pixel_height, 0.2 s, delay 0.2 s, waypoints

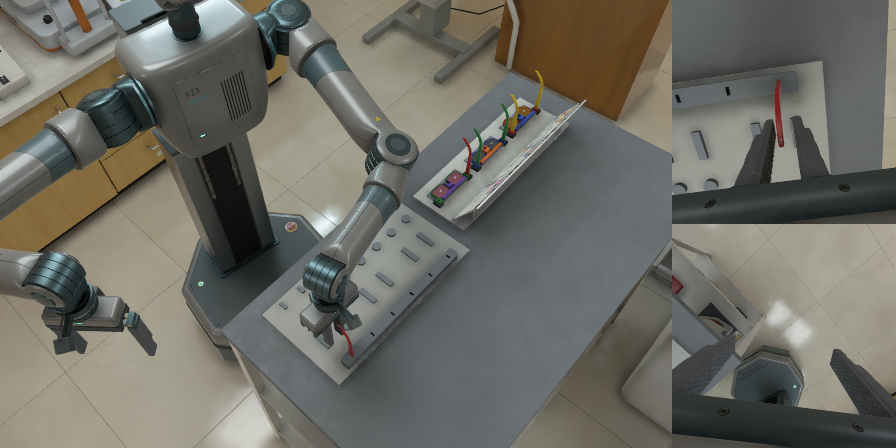R -491 1051 479, 0 100 0, -100 0 6, 128. L -88 1258 589, 0 100 0, -69 0 -72, 24. Base. Camera 1316, -5 81 58, 100 7 0

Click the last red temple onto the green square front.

R115346266 L338339053500500500500 B500500500
